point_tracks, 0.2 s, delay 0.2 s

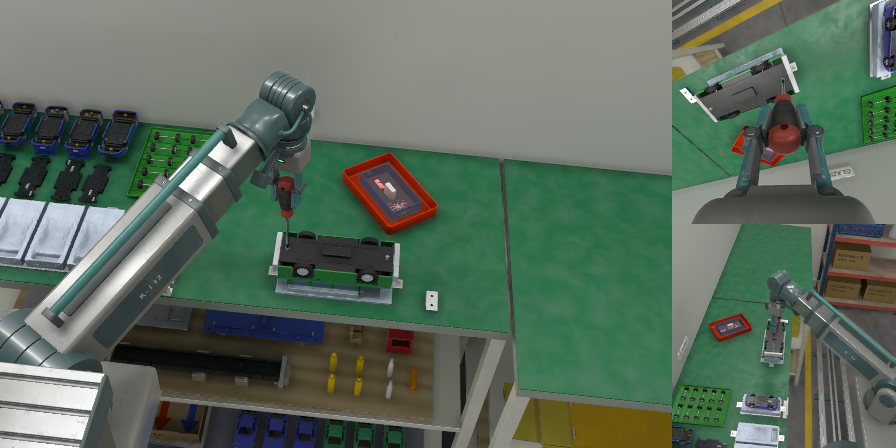R -90 -53 1530, -5 67 74, -91 -34 24, 28. Base. Camera 1337, 5 -67 -74
0: (286.0, 145.6, 1.441)
1: (297.5, 198.5, 1.524)
2: (273.7, 189.8, 1.536)
base: (0.000, 0.000, 0.000)

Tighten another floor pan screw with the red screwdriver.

0: (287.0, 145.8, 1.444)
1: (286.5, 202.5, 1.519)
2: (286.6, 185.4, 1.547)
